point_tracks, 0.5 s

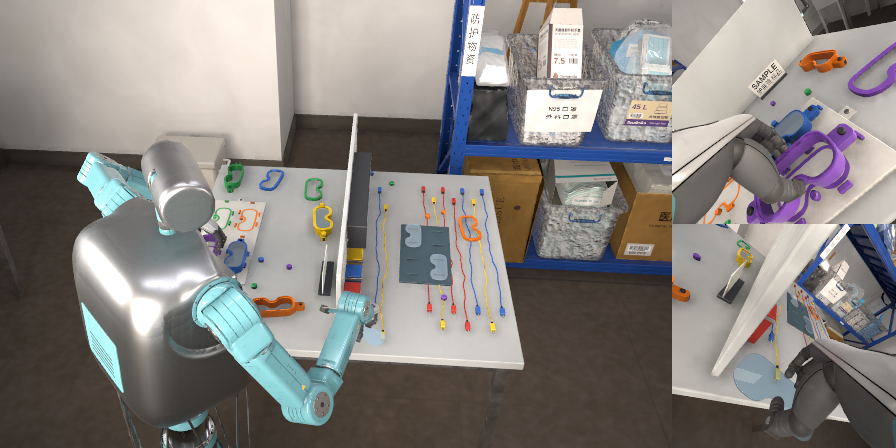R 81 302 1917, -1 80 60, 49 -52 70, 20, tips 17 22 107, 17 70 108, 6 44 67. L -418 77 2269, -1 80 60, -100 -6 6, 41, tips 15 -18 125, 21 -74 125, 5 -74 125. Base. Camera 1483, 1 -80 -60
0: (365.8, 299.8, 1.845)
1: (361.0, 335.9, 1.903)
2: (367.5, 326.9, 1.931)
3: (0.017, 0.022, 0.107)
4: (0.017, 0.070, 0.108)
5: (0.006, 0.044, 0.067)
10: (204.2, 217.2, 2.196)
11: (198.9, 245.8, 2.271)
12: (217.1, 246.9, 2.267)
13: (0.015, -0.018, 0.125)
14: (0.021, -0.074, 0.125)
15: (0.005, -0.074, 0.125)
base: (0.000, 0.000, 0.000)

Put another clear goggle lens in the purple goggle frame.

0: (365.9, 299.8, 1.845)
1: (362.3, 334.2, 1.908)
2: (366.3, 328.6, 1.926)
3: (0.016, 0.025, 0.105)
4: (0.017, 0.066, 0.107)
10: (204.1, 218.2, 2.199)
11: (200.8, 246.8, 2.274)
12: (214.7, 247.6, 2.271)
13: (0.016, -0.029, 0.123)
14: (0.021, -0.067, 0.124)
15: (0.005, -0.070, 0.124)
